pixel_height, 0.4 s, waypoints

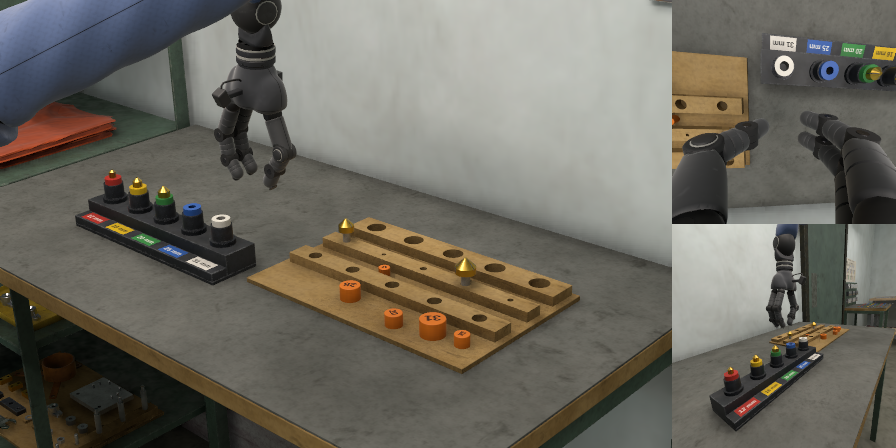R -151 613 1660, -7 100 6, -71 -9 70, 39, tips 0 -31 176, 15 30 178, -15 30 178. Camera 751, -2 39 92, 100 4 0

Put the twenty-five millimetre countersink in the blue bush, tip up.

R340179130498500498501t500500500i500500500m500500501
